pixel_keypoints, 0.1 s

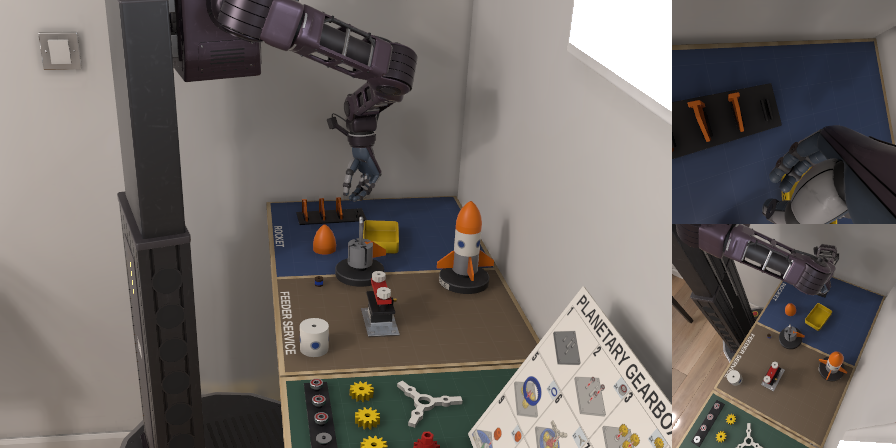R 34 -69 1931, -43 90 -13, 63 40 66, 14, tips 13 26 104, 20 53 105, 6 53 105, -9 34 56, -18 32 50. Base. Camera 873, 1 -90 -44

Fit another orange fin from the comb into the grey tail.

R525377502503448517515453513t500500500i500500500m500501500r500500500l500500500 B500500500
